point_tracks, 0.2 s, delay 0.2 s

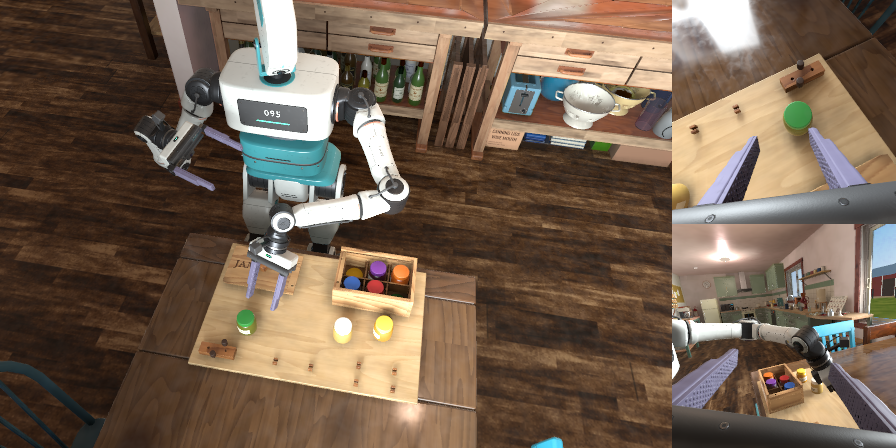R -303 -158 1324, 88 42 -22, -47 81 -34, 128. L -206 209 1362, -26 87 41, -88 -39 28, 70. Base. Camera 1325, 2 -62 -79
0: (187.1, 147.4, 1.351)
1: (237.9, 144.0, 1.350)
2: (207.7, 186.2, 1.299)
10: (270.1, 261.9, 1.312)
11: (247.9, 291.1, 1.375)
12: (274.8, 305.2, 1.349)
base: (0.000, 0.000, 0.000)

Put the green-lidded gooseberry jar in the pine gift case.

0: (187.1, 147.5, 1.351)
1: (237.9, 143.9, 1.350)
2: (207.7, 186.1, 1.299)
10: (253.6, 265.6, 1.307)
11: (232.6, 296.3, 1.366)
12: (260.5, 308.8, 1.344)
